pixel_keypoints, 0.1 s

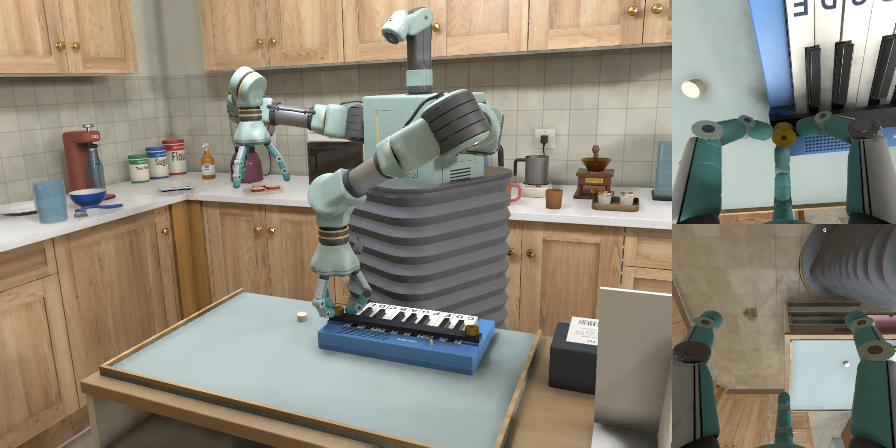R -212 -121 1525, 4 97 23, 55 17 -82, 142, tips 0 -82 147, 71 41 147, -71 41 147. L 3 179 1159, 4 97 23, 100 -3 -7, 26, tips 0 23 132, 16 -13 132, -16 -11 131. Base. Camera 505, -4 -97 -23

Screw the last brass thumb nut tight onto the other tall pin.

R415362500 L498537499513622499487624499i501501500m500499500 B500500500
